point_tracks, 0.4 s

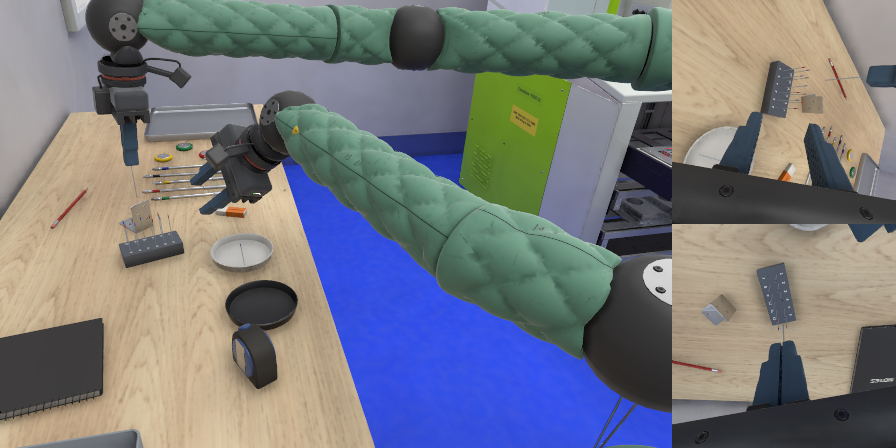R -336 -110 852, -10 88 47, 49 45 -74, 0. L -211 -48 834, -72 44 54, -36 -90 26, 42. Camera 541, 2 -86 -51
0: (123.4, 82.3, 0.796)
1: (128.6, 153.8, 0.859)
2: (131.1, 158.2, 0.844)
10: (250.4, 154.6, 0.770)
11: (197.5, 176.1, 0.843)
12: (208.7, 210.2, 0.826)

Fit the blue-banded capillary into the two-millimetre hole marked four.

0: (128.0, 106.8, 0.816)
1: (132.7, 174.8, 0.880)
2: (135.3, 179.7, 0.864)
10: (252.9, 146.3, 0.761)
11: (214.8, 199.8, 0.829)
12: (249.8, 216.9, 0.829)
